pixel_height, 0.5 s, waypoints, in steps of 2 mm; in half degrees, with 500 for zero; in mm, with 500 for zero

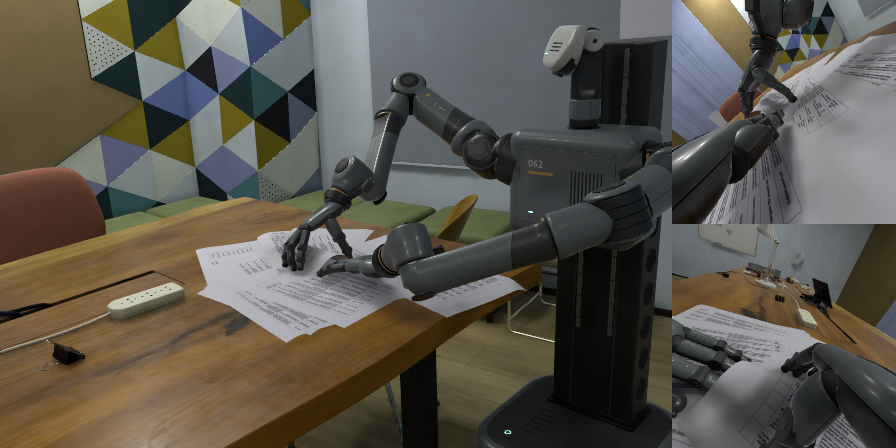R -65 483 1329, 5 94 -35, -93 -9 -37, 96, tips 20 -19 119, 29 101 125, 6 107 124, -19 119 114. L 21 528 1205, -19 96 21, 61 28 -74, 28, tips 57 -103 74, 33 -143 96, 6 -152 101, -22 -144 97. Camera 1258, -2 29 96, 100 7 0

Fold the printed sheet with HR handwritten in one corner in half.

R319247403498500500500t497502501i500500500m500496501r500500500 L360294370507501491500t501500500i500500500m500500500r501501500
